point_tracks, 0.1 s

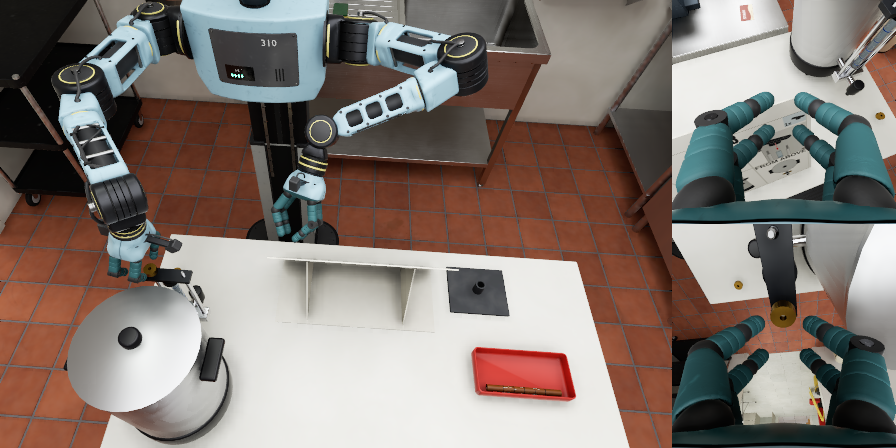R -389 76 868, -24 52 82, -18 80 -57, 34, tips 19 -25 131, 19 25 131, -19 24 131, -19 -24 131. L -94 18 941, -30 93 21, -92 -34 20, 17, tips 19 17 131, 19 -17 131, -19 -17 131, -19 17 131. Base. Camera 1984, 3 -57 -82
0: (128.4, 230.3, 0.769)
1: (143.2, 250.0, 0.883)
2: (131.4, 273.3, 0.852)
3: (0.019, -0.025, 0.131)
4: (0.019, 0.025, 0.131)
5: (-0.019, 0.024, 0.131)
6: (-0.019, -0.024, 0.131)
10: (307.5, 177.8, 0.917)
11: (283.4, 228.2, 0.945)
12: (299.0, 234.2, 0.938)
13: (0.019, 0.017, 0.131)
14: (0.019, -0.017, 0.131)
15: (-0.019, -0.017, 0.131)
16: (-0.019, 0.017, 0.131)
base: (0.000, 0.000, 0.000)

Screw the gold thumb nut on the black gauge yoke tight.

0: (127.7, 227.5, 0.770)
1: (133.4, 254.5, 0.873)
2: (138.8, 276.5, 0.847)
10: (307.5, 177.9, 0.917)
11: (283.3, 228.3, 0.945)
12: (299.0, 234.4, 0.937)
13: (0.019, 0.016, 0.131)
14: (0.019, -0.016, 0.131)
